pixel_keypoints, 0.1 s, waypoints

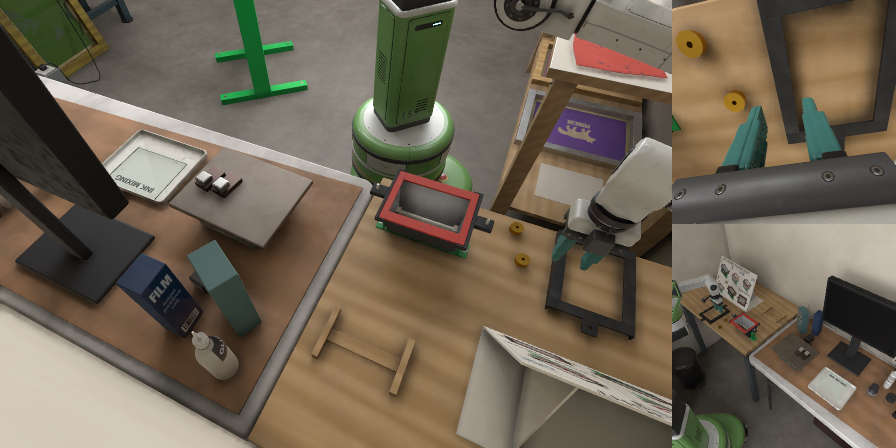R 434 60 701, 3 58 81, 91 32 -26, 38. Base. Camera 692, -3 -58 -81

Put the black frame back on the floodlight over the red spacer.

R757510553 B500500500
